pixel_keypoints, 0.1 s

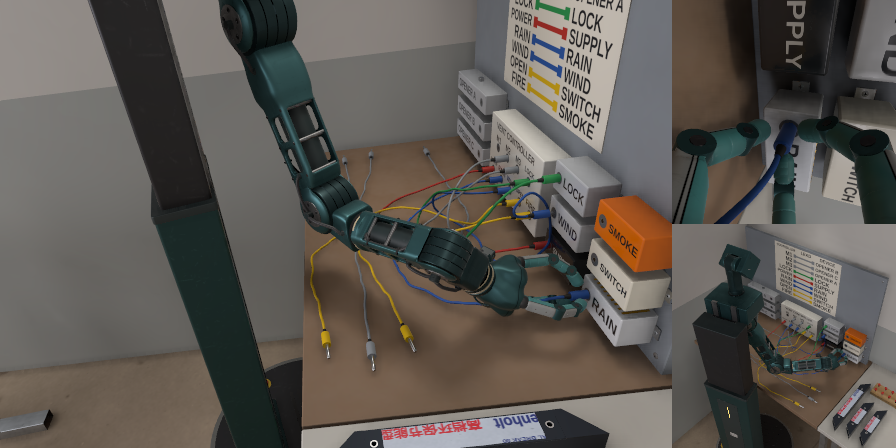R 383 116 778, 99 15 4, 11 -50 -86, 27, tips 0 -22 153, 19 11 152, -19 11 152. Base. Camera 605, -11 -85 -52

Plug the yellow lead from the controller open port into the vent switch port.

R652579496716604499732586493t500500500i500500500m500500500 B500500500
